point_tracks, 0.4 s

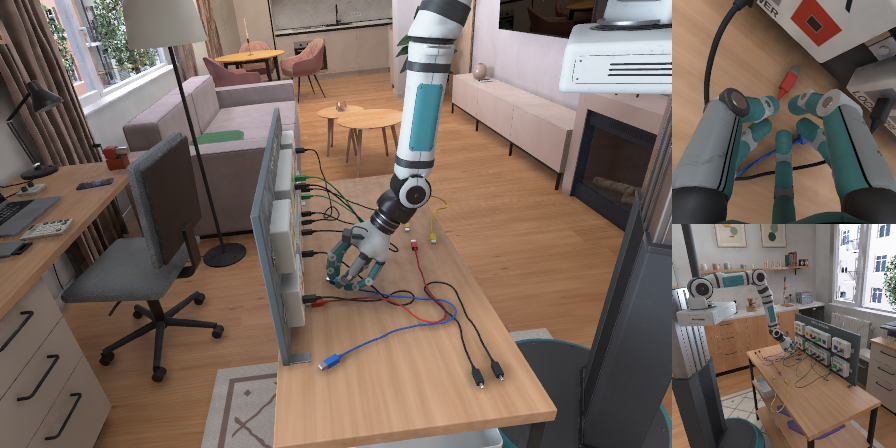R 12 120 910, -55 77 32, 11 -31 94, 26, tips 0 -21 147, 20 -7 146, 12 17 146, -12 17 146, -20 -7 146. Base. Camera 1410, -9 -87 -48
0: (371.8, 236.1, 0.872)
1: (339.5, 281.7, 0.888)
2: (341.5, 272.7, 0.932)
3: (0.000, -0.021, 0.147)
4: (0.020, -0.007, 0.146)
5: (0.012, 0.017, 0.146)
6: (-0.012, 0.017, 0.146)
7: (-0.020, -0.007, 0.146)
base: (0.000, 0.000, 0.000)

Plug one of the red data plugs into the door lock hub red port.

0: (360.8, 244.8, 0.875)
1: (329.0, 289.8, 0.894)
2: (331.9, 280.5, 0.936)
4: (0.019, -0.006, 0.146)
6: (-0.013, 0.017, 0.147)
7: (-0.020, -0.006, 0.146)
